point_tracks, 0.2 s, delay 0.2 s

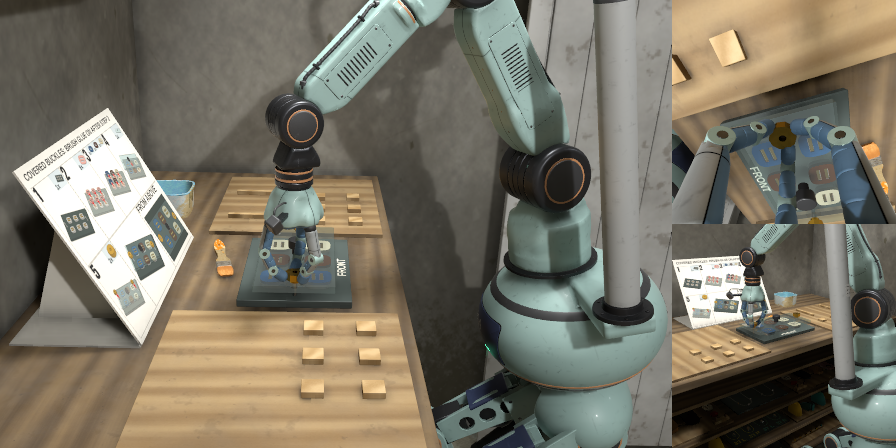R -69 79 1136, -2 93 36, -70 -27 66, 24, tips 0 -21 146, 17 7 145, -14 15 146. Base. Camera 539, 3 -93 -36
0: (293.0, 201.8, 1.093)
1: (301.7, 275.3, 1.121)
2: (284.2, 266.8, 1.150)
3: (0.000, -0.021, 0.146)
4: (0.017, 0.007, 0.145)
5: (-0.014, 0.015, 0.146)
base: (0.000, 0.000, 0.000)

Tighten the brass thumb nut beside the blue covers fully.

0: (293.6, 201.7, 1.094)
1: (304.0, 276.1, 1.119)
2: (283.3, 265.8, 1.154)
3: (0.000, -0.027, 0.146)
4: (0.022, 0.009, 0.145)
5: (-0.019, 0.017, 0.146)
